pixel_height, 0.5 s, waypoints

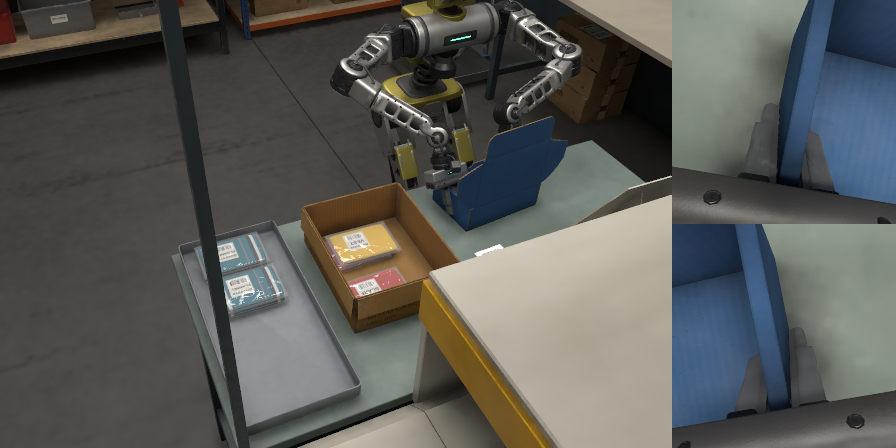R 322 1173 1395, 23 88 -42, -88 -1 -48, 9. L 529 1173 1505, 24 87 -43, -88 0 -48, 10. Base. Camera 1200, 0 66 75, 100 0 0

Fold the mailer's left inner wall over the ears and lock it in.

R452209023498500499526 L518186018499500500525 B500500500
